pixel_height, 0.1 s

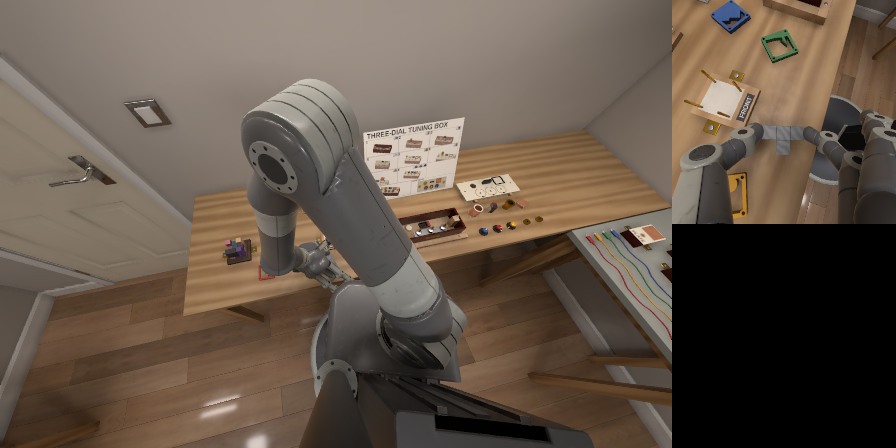R -19 786 278, 47 85 24, 49 -2 -87, 51, tips 0 -39 176, 30 105 172, 0 35 178, -30 109 169. Base. Camera 841, 0 87 48, 100 0 0

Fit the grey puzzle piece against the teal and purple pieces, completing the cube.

R326257082499485500485t500510498i500494503m500485497r500496502 B500500500
